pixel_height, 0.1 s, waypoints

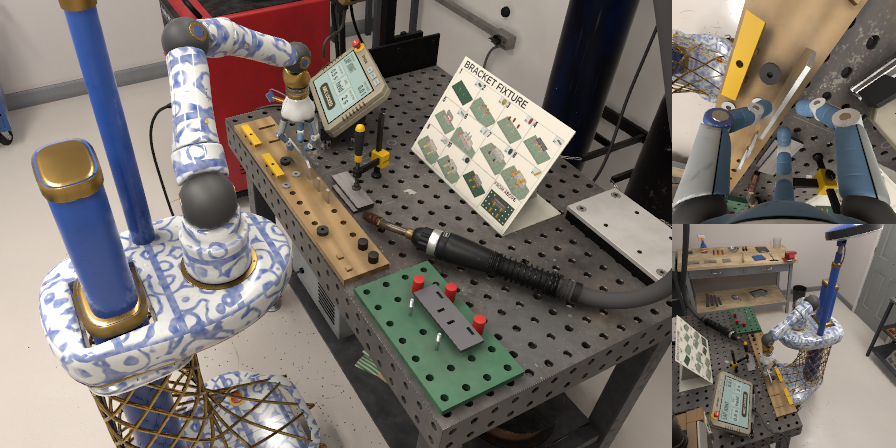R -95 940 1391, 0 100 0, 89 0 46, 33, tips 0 -24 147, 21 12 146, -21 12 146. Base. Camera 1031, 0 66 75, 100 0 0

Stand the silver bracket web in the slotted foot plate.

R299147076500499500491t500504500i496498500m504498500 B500500500
